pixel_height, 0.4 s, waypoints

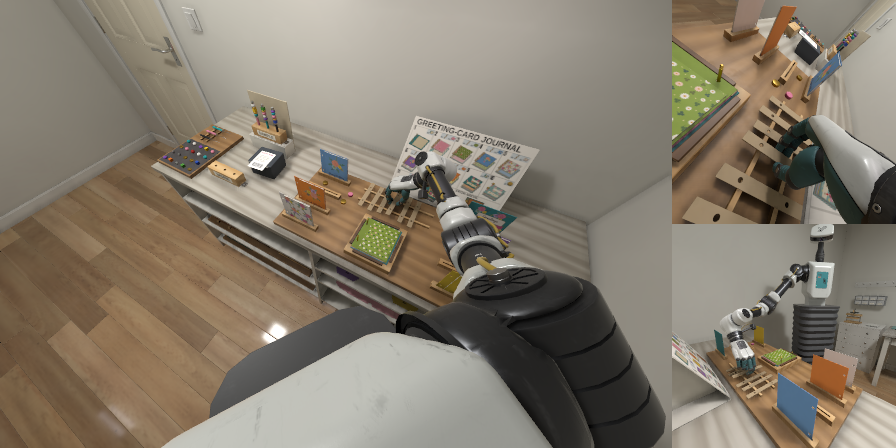R 232 680 578, 0 100 -1, -87 0 49, 13, tips 15 34 124, 24 62 126, 6 61 125, -10 40 62, -21 39 56. Base. Head -25 55. Camera 733, 0 82 57, 100 0 0

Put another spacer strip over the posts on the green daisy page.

R386201106494498494487t501515495i499492497m500493497r500500496l500501497 B500500500
